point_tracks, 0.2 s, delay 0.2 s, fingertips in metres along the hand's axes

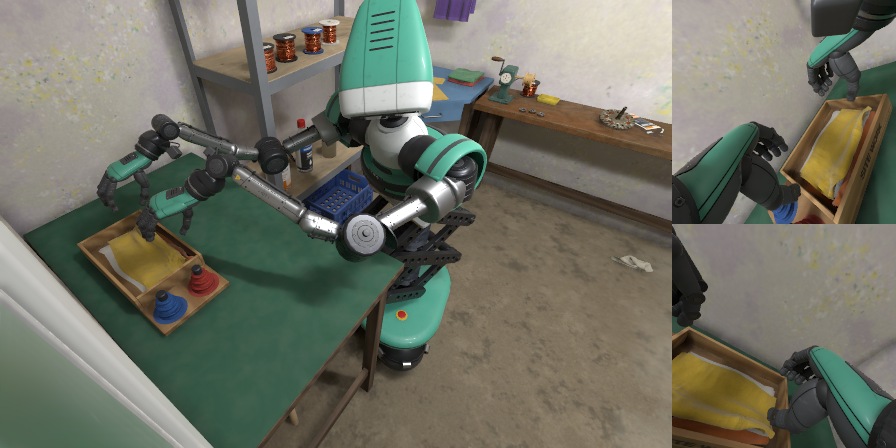R -540 -54 875, -22 84 50, -70 22 -67, 50, tips 15 15 125, 21 80 126, 4 80 125, -13 80 122, -28 83 110. L -395 14 790, -30 77 57, 90 3 43, 50, tips 15 -15 125, 21 -80 125, 4 -80 125, -13 -80 121, -27 -83 110. Base. Camera 1488, -1 -73 -68
0: (123.1, 159.5, 0.815)
1: (142.2, 200.1, 0.898)
2: (112.0, 204.9, 0.851)
3 thumb: (0.015, 0.015, 0.125)
4 index: (0.021, 0.080, 0.126)
5 middle: (0.004, 0.080, 0.125)
6 ring: (-0.013, 0.080, 0.122)
7 little: (-0.028, 0.083, 0.110)
10: (167.4, 186.5, 0.721)
11: (183.2, 229.1, 0.805)
12: (150.0, 228.5, 0.775)
13 thumb: (0.015, -0.015, 0.125)
14 index: (0.021, -0.080, 0.125)
15 middle: (0.004, -0.080, 0.125)
16 ring: (-0.013, -0.080, 0.121)
17 little: (-0.027, -0.083, 0.110)
base: (0.000, 0.000, 0.000)

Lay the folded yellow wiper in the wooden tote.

0: (129.7, 156.5, 0.774)
1: (151.8, 199.1, 0.863)
2: (113.3, 205.1, 0.803)
3 thumb: (0.015, 0.004, 0.124)
4 index: (0.021, 0.089, 0.126)
5 middle: (0.004, 0.089, 0.125)
6 ring: (-0.013, 0.090, 0.122)
7 little: (-0.027, 0.090, 0.109)
10: (179.5, 186.6, 0.677)
11: (198.3, 231.8, 0.764)
12: (155.6, 231.3, 0.726)
13 thumb: (0.015, -0.005, 0.124)
14 index: (0.021, -0.089, 0.125)
15 middle: (0.004, -0.089, 0.125)
16 ring: (-0.013, -0.090, 0.121)
17 little: (-0.027, -0.090, 0.109)
